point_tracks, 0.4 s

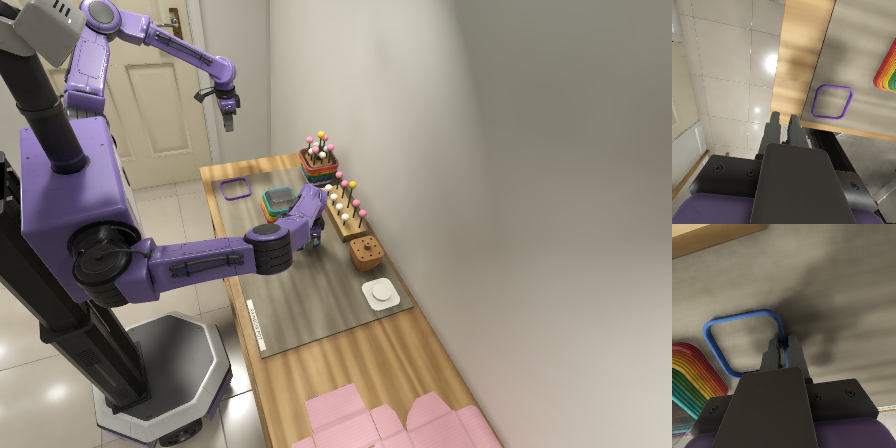R -96 68 1221, -12 66 74, 33 73 -60, 14. L -388 -353 1334, -12 66 74, 38 72 -58, 14. Base. Camera 989, 12 -66 -74
0: (308.7, 219.3, 1.132)
1: (304.6, 239.7, 1.231)
2: (307.6, 247.6, 1.211)
10: (224.3, 94.8, 1.245)
11: (228.7, 128.0, 1.324)
12: (226.7, 122.7, 1.344)
base: (0.000, 0.000, 0.000)

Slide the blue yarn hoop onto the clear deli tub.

0: (308.6, 220.6, 1.136)
1: (305.3, 242.5, 1.231)
2: (307.0, 247.1, 1.219)
10: (224.2, 94.9, 1.246)
11: (228.6, 128.1, 1.325)
12: (226.6, 122.8, 1.345)
